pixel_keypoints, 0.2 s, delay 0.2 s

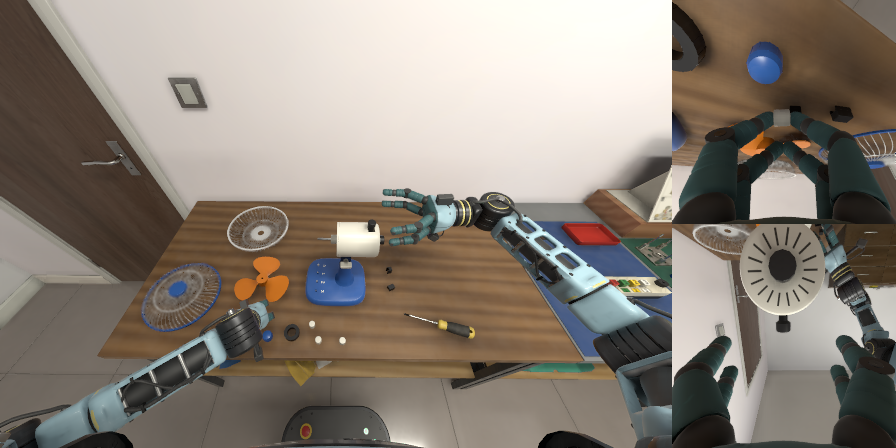R 127 -19 515, -100 4 6, -1 73 -68, 109, tips 19 -63 131, 19 62 131, -19 62 131, -19 -62 131. L -230 253 636, -21 22 95, -92 29 -27, 12, tips 19 12 131, 19 -16 131, -19 -7 130, -19 6 130. Base. Head 0 47. Camera 681, 0 -68 -73

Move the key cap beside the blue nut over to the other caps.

R607483500550460496559517505t500499501i500500500m500500500r500500501 L412641488416632494423628488t500495498i500507498m500505498r500495497 B500500500
